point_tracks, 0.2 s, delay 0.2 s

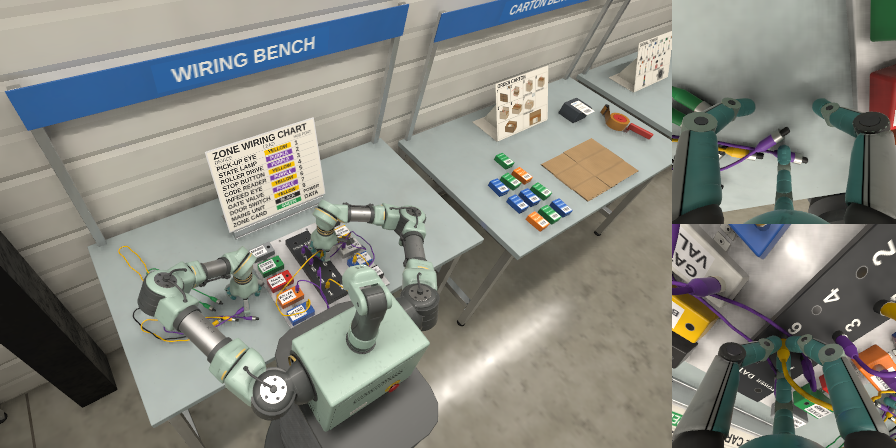R -49 114 1535, -9 63 77, -66 55 -52, 8, tips 0 -12 146, 9 5 146, -12 6 146. L -308 263 1452, -10 63 77, 73 -48 49, 73, tips 0 45 147, 39 -22 146, -39 -22 146. Base. Camera 1332, 9 -63 -77
0: (323.8, 234.4, 1.442)
1: (324.2, 252.2, 1.542)
2: (319.0, 256.7, 1.528)
3: (0.000, -0.012, 0.146)
4: (0.009, 0.005, 0.146)
5: (-0.012, 0.006, 0.146)
10: (242.7, 281.3, 1.360)
11: (256.3, 292.1, 1.475)
12: (233.6, 307.6, 1.430)
13: (0.000, 0.045, 0.147)
14: (0.039, -0.022, 0.146)
15: (-0.039, -0.022, 0.146)
base: (0.000, 0.000, 0.000)

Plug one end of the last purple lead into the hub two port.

0: (323.8, 236.0, 1.450)
1: (323.5, 254.2, 1.548)
2: (319.8, 257.5, 1.538)
3: (0.000, 0.004, 0.137)
4: (-0.012, -0.007, 0.131)
5: (0.008, -0.005, 0.133)
10: (243.6, 287.9, 1.346)
11: (257.4, 298.3, 1.461)
12: (234.5, 314.2, 1.415)
13: (0.000, 0.044, 0.146)
14: (0.038, -0.022, 0.146)
15: (-0.038, -0.022, 0.146)
